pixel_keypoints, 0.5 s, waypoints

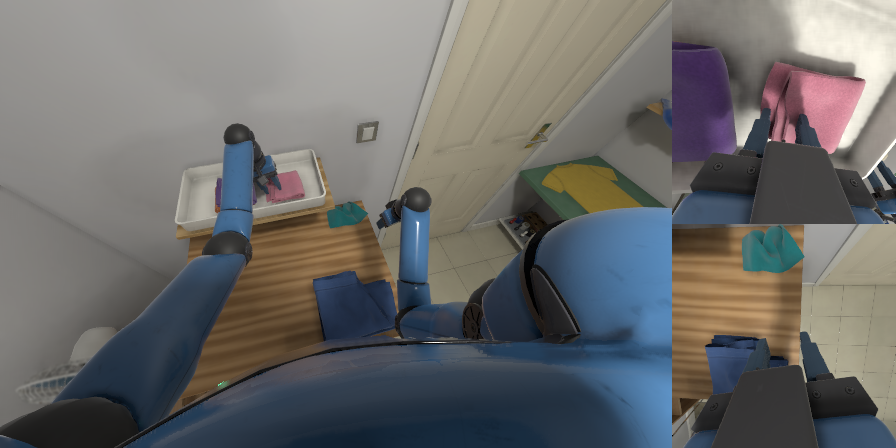R 185 -6 823, -15 25 96, 91 -35 23, 45. L -230 -132 808, 15 46 87, 95 -30 -1, 38. Base. Camera 1749, 0 -55 -84

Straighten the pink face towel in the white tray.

R562481500 L422410502442441502431447502
